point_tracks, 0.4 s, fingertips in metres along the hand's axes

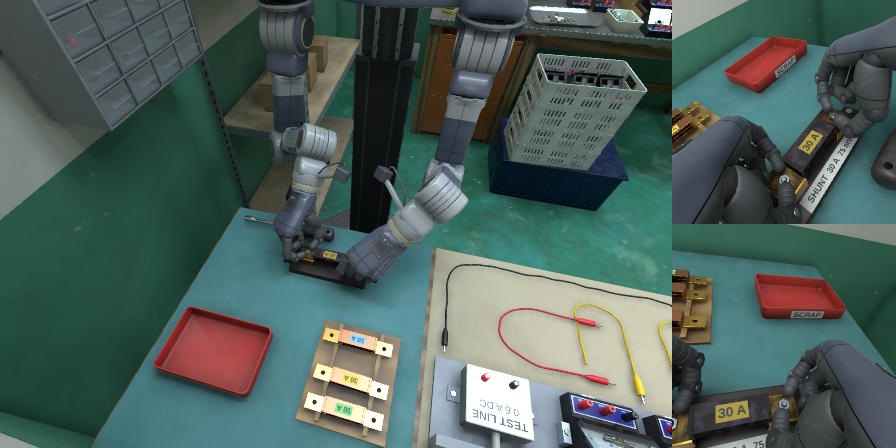R -61 67 724, 26 81 53, -74 52 -44, 6, tips 18 32 106, 18 61 108, 6 43 67, -10 41 60, -22 40 54. L 34 84 708, -25 39 89, 74 -52 43, 5, tips 18 -33 106, 18 -61 108, 7 -44 70, -10 -40 62, -22 -40 55. Base. Camera 633, 0 -64 -77
0: (288.6, 207.6, 0.661)
1: (311.3, 250.5, 0.730)
2: (302.2, 257.1, 0.719)
3 thumb: (0.018, 0.032, 0.106)
4 index: (0.018, 0.061, 0.108)
5 middle: (0.006, 0.043, 0.067)
6 ring: (-0.010, 0.041, 0.060)
7 little: (-0.022, 0.040, 0.054)
10: (370.5, 243.8, 0.601)
11: (355.1, 259.2, 0.713)
12: (346.7, 265.9, 0.703)
13 thumb: (0.018, -0.033, 0.106)
14 index: (0.018, -0.061, 0.108)
15 middle: (0.007, -0.044, 0.070)
16 ring: (-0.010, -0.040, 0.062)
17 little: (-0.022, -0.040, 0.055)
base: (0.000, 0.000, 0.000)

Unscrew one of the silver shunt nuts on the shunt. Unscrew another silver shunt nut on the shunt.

0: (288.4, 208.4, 0.660)
1: (310.4, 251.5, 0.729)
2: (303.3, 256.7, 0.721)
3 thumb: (0.018, 0.037, 0.106)
4 index: (0.018, 0.056, 0.108)
5 middle: (0.006, 0.043, 0.074)
6 ring: (-0.010, 0.040, 0.066)
7 little: (-0.021, 0.039, 0.060)
10: (370.5, 244.1, 0.602)
11: (354.1, 260.2, 0.713)
12: (347.4, 265.6, 0.704)
13 thumb: (0.017, -0.038, 0.107)
14 index: (0.019, -0.056, 0.108)
15 middle: (0.006, -0.044, 0.075)
16 ring: (-0.010, -0.040, 0.067)
17 little: (-0.022, -0.039, 0.060)
